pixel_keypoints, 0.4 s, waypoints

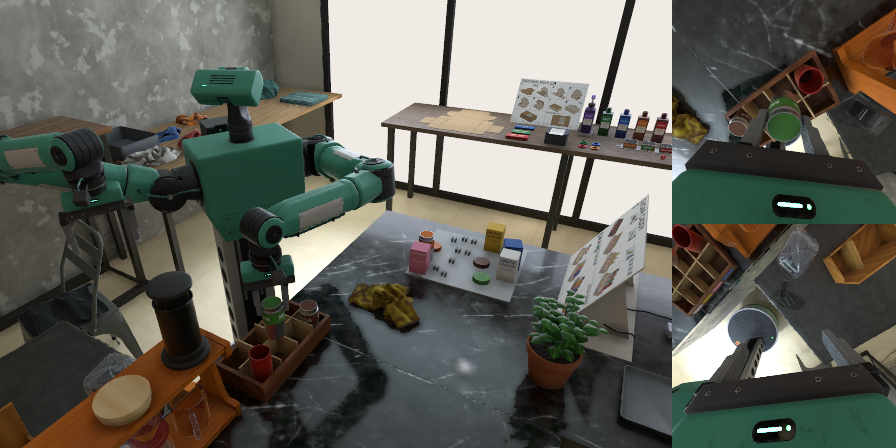R -497 36 1004, 3 87 49, -87 26 -41, 110. L -145 188 1053, 3 87 49, -97 15 -19, 49. Base. Camera 863, -3 -87 -49

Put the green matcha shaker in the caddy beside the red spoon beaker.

R255449500303511500239536500 L435592530427657529454650528 B500500500
